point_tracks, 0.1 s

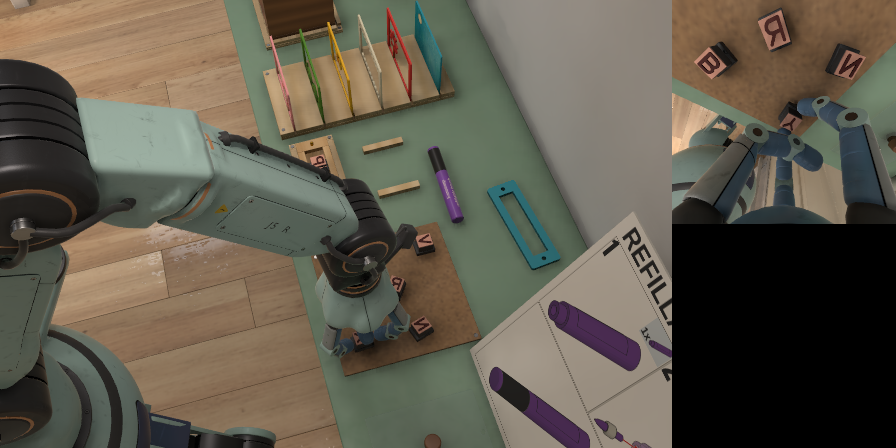R 30 131 1010, 7 51 86, 31 81 -50, 36, tips 0 28 102, 22 12 146, -22 13 147. Base. Camera 963, -7 -51 -86
0: (354.1, 285.7, 0.907)
1: (351.3, 308.5, 1.024)
2: (366.0, 347.7, 0.996)
3: (0.000, 0.028, 0.102)
4: (0.022, 0.012, 0.146)
5: (-0.022, 0.013, 0.147)
base: (0.000, 0.000, 0.000)

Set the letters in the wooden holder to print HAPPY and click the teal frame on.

0: (354.4, 285.7, 0.907)
1: (351.8, 309.2, 1.023)
2: (366.0, 346.9, 0.996)
4: (0.018, 0.010, 0.146)
5: (-0.018, 0.011, 0.147)
